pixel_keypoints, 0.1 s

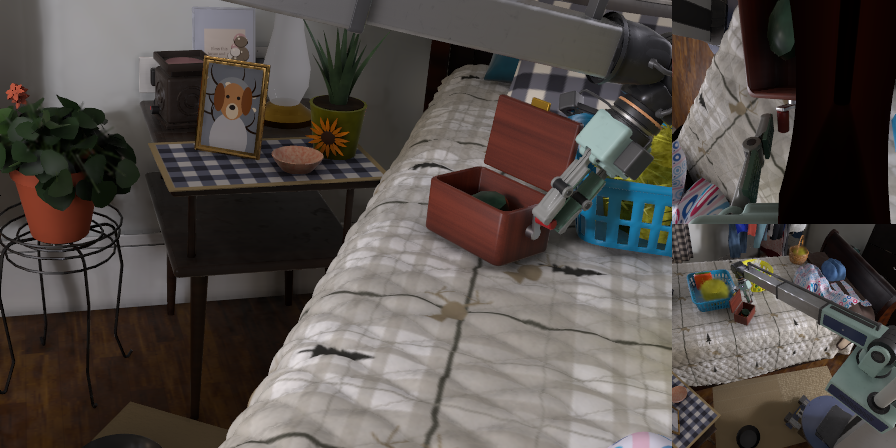R 269 -12 1163, -60 77 22, 64 30 71, 24. Base. Camera 1208, 8 -91 -41

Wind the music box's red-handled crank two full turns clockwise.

R780374501 B500500500
